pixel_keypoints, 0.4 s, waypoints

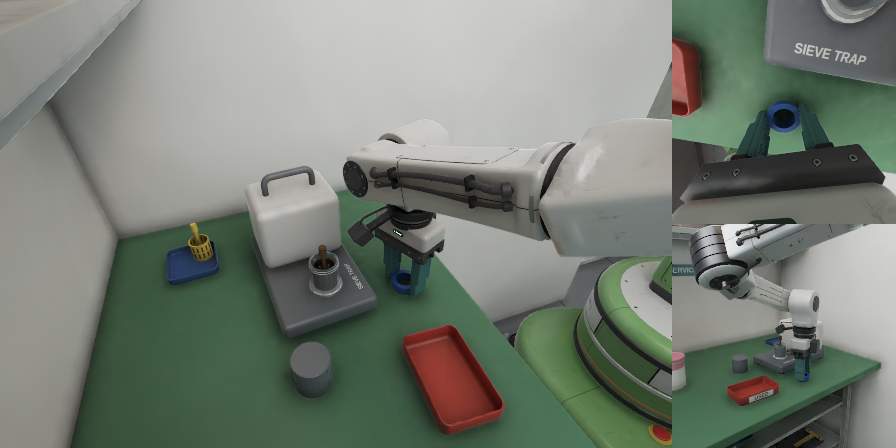R 114 88 619, 5 80 60, -67 -42 62, 43. Base. Camera 466, -5 -80 -60

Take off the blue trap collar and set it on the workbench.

R572490500586597493550561507 B500500500
